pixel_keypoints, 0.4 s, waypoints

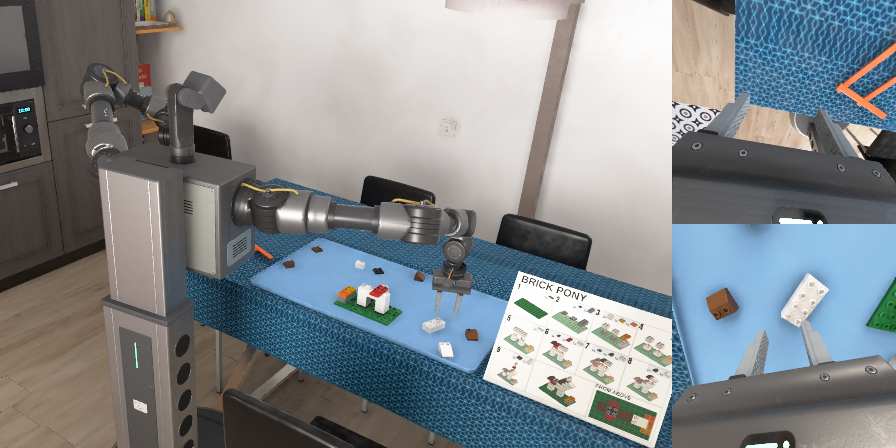R 330 256 1834, -8 91 41, -99 -13 9, 44. L -581 -116 2201, -7 91 41, 83 28 -48, 85. Base. Camera 1025, 7 -91 -41

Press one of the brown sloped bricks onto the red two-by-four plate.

R642594477647647480625646475 L336402500 B500500500
